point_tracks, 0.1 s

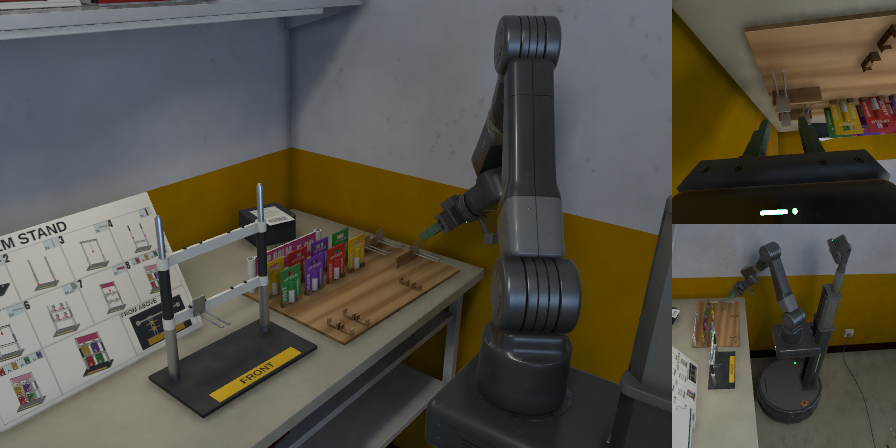R 233 20 1552, -56 43 71, -66 28 -69, 40. Base. Camera 708, 1 -92 -38
0: (464.2, 209.4, 1.467)
1: (436.6, 227.7, 1.573)
2: (422.9, 234.8, 1.531)
base: (0.000, 0.000, 0.000)

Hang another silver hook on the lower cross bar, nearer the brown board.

0: (463.2, 210.1, 1.469)
1: (435.7, 228.3, 1.575)
2: (422.0, 235.5, 1.533)
